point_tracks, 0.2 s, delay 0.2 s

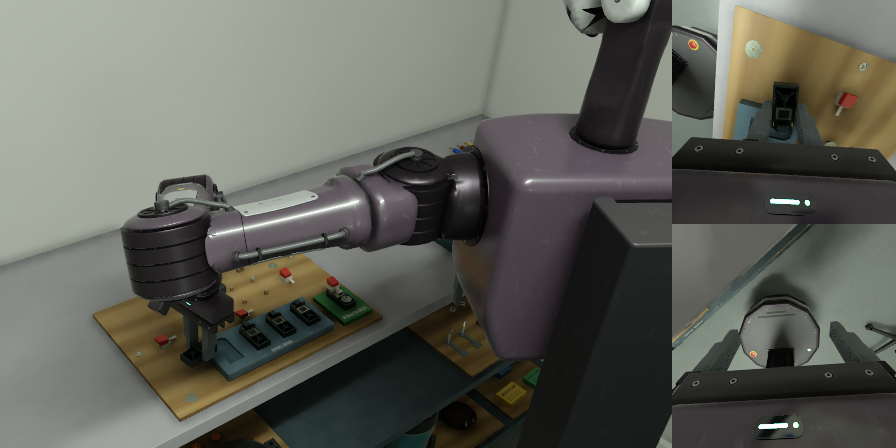R 293 142 1413, -8 84 53, 99 -1 17, 110. L -226 204 1210, -9 84 53, -79 -38 48, 28. Base. Camera 888, 8 -84 -53
0: (498.5, 245.1, 1.349)
1: (454.0, 297.2, 1.402)
2: (517.6, 295.3, 1.424)
10: (198.4, 288.4, 1.147)
11: (189.4, 339.3, 1.222)
12: (209.4, 352.6, 1.199)
base: (0.000, 0.000, 0.000)

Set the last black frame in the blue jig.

0: (498.7, 245.3, 1.349)
1: (454.1, 297.3, 1.402)
2: (517.7, 295.5, 1.424)
10: (215.7, 283.3, 1.161)
11: (202.8, 340.8, 1.221)
12: (229.1, 339.3, 1.230)
